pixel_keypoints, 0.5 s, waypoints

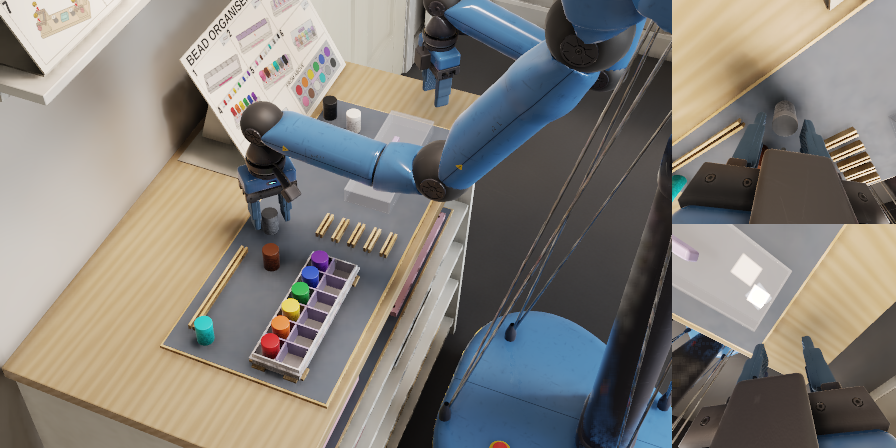R 204 -270 1997, 1 69 73, -37 -67 64, 46. L -121 -15 1799, 1 69 72, 93 -28 25, 46. Base. Camera 1344, -1 -69 -72

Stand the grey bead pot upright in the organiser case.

R602231500 L430416500439484497429489503 B500500500
